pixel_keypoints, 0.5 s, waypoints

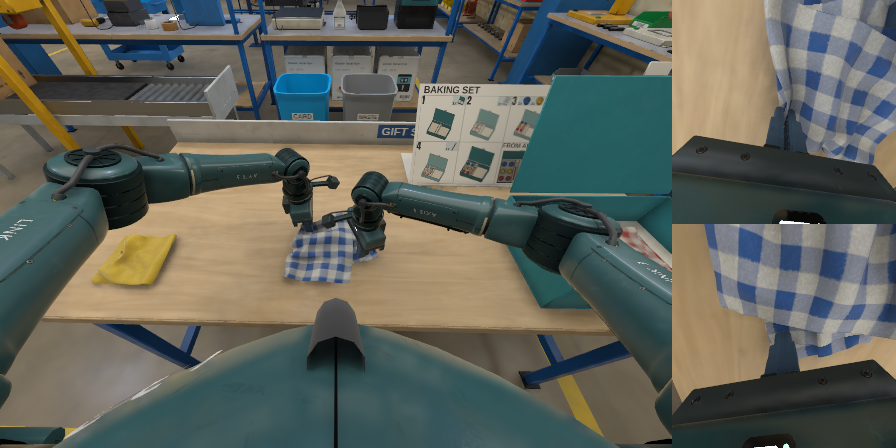R 65 73 644, -1 65 76, -35 -71 61, 0. L -74 6 690, 10 61 78, 7 78 -62, 4. Base. Head 0 49. Camera 547, 0 -66 -75

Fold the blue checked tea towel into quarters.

R529508475527560474523546483 L463457500472505504472499496 B500500500 E501500
